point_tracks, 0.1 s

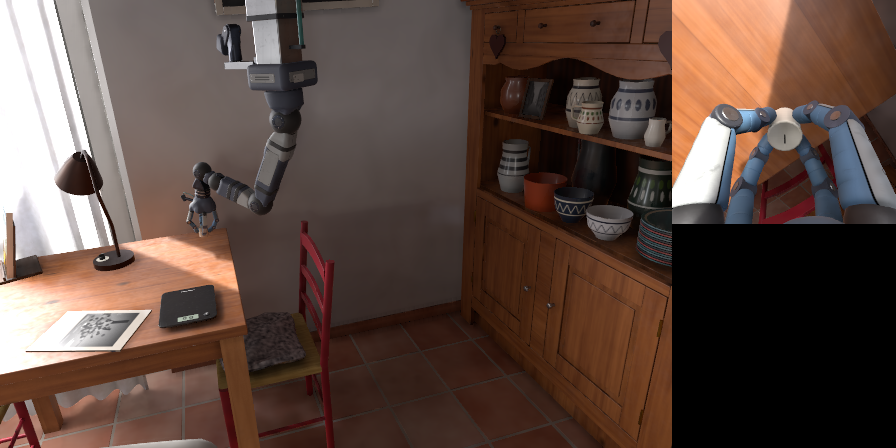R -539 22 1983, -11 89 43, 93 -7 37, 30, tips 0 -22 146, 23 0 146, 0 24 146, -23 0 146. Base. Camera 788, -6 -93 -37
0: (201.8, 201.5, 1.931)
1: (195.8, 229.0, 1.974)
2: (208.5, 228.1, 1.992)
3: (0.000, -0.022, 0.146)
4: (0.023, 0.000, 0.146)
5: (0.000, 0.024, 0.146)
6: (-0.023, 0.000, 0.146)
base: (0.000, 0.000, 0.000)

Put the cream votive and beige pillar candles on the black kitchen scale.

0: (196.6, 204.7, 1.891)
1: (192.4, 233.0, 1.932)
2: (201.5, 232.0, 1.949)
3: (0.000, -0.010, 0.141)
4: (0.004, 0.000, 0.137)
5: (0.000, 0.006, 0.138)
6: (-0.004, 0.000, 0.137)
